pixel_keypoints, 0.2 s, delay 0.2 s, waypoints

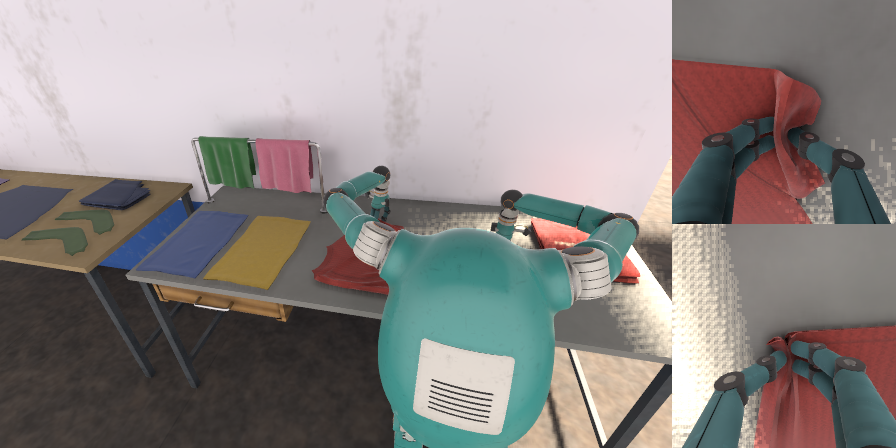R 614 112 1330, 6 83 56, -31 55 -78, 4, tips 0 -5 146, 12 15 146, -12 16 147. L 196 -6 1551, 6 83 56, 75 -40 53, 11, tips 0 13 145, 12 -15 147, -12 -16 147. Base. Camera 1683, -6 -83 -55

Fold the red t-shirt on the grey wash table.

R667505502660542498660546505t500500499i500493500m500498500 L544462502545497500542500504t500492500i500509500m500509500 B499500500
